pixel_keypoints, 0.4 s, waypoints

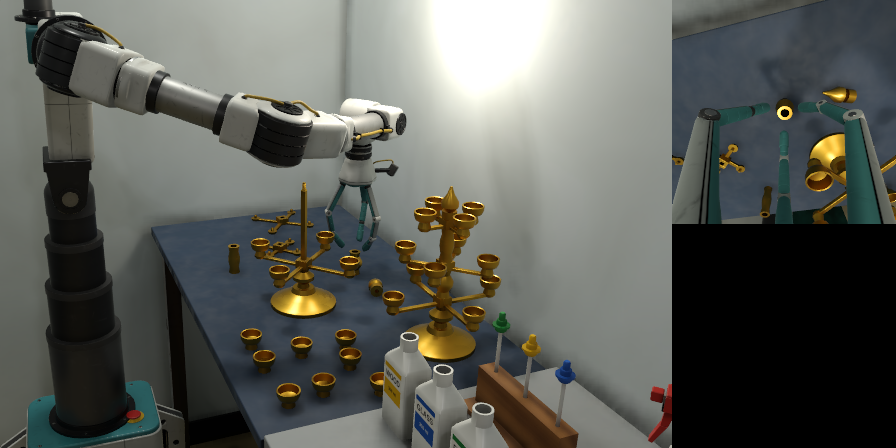R 45 41 1704, -2 93 36, -32 33 -89, 50, tips 0 -31 199, 27 16 200, -27 16 200. Base. Camera 719, 2 -94 -35

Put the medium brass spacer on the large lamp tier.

R519478509522543507514558511t500503500i496498500m504497500 B500500500
